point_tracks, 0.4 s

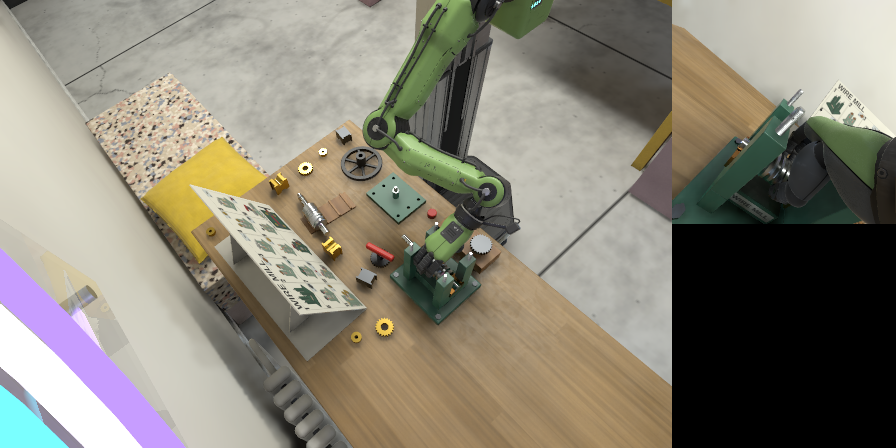R 233 99 1048, -11 54 83, -77 48 -41, 35, tips 15 21 124, 21 71 125, 4 71 125, -12 71 122. Base. Camera 1071, -11 -49 -86
0: (451.2, 238.8, 0.948)
1: (442.4, 259.0, 1.060)
2: (426.3, 271.2, 1.037)
3: (0.015, 0.021, 0.124)
4: (0.021, 0.071, 0.125)
5: (0.004, 0.071, 0.125)
6: (-0.012, 0.071, 0.122)
base: (0.000, 0.000, 0.000)

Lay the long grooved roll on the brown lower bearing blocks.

0: (451.1, 238.7, 0.951)
1: (440.4, 260.5, 1.059)
2: (428.8, 269.3, 1.043)
3: (0.016, 0.057, 0.111)
4: (0.021, 0.052, 0.120)
5: (0.004, 0.062, 0.122)
6: (-0.012, 0.066, 0.120)
